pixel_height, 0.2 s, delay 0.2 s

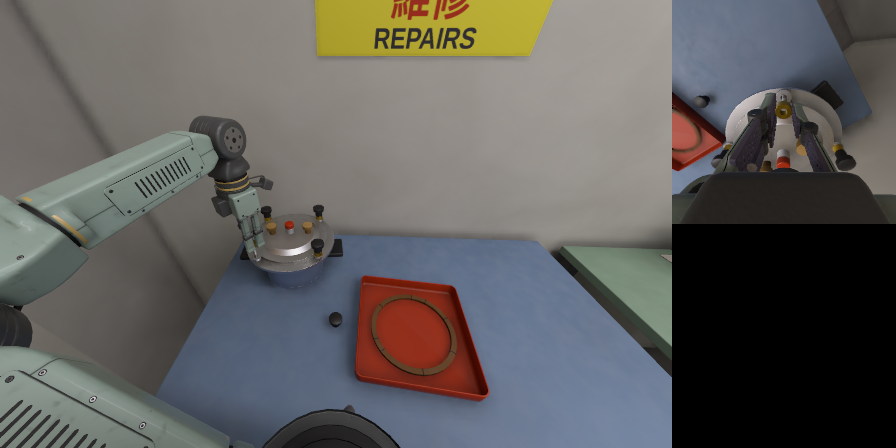R -209 368 412, 0 100 0, -74 0 67, 19. Base. Camera 560, 0 61 79, 100 0 0

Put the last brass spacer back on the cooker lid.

R251242181500500500494 B500500500
